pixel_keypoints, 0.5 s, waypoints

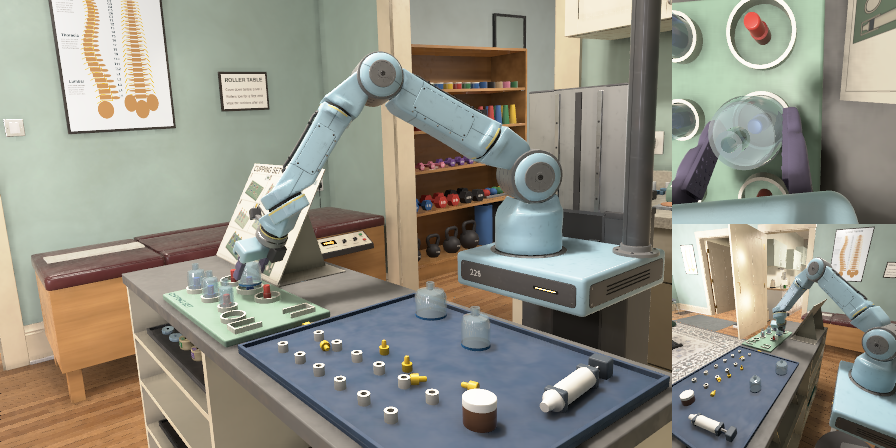R -174 100 1218, -36 75 55, 71 -16 69, 51. Base. Camera 373, -6 -98 -18

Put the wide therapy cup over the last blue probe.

R437507499411572501434562497 B500500500
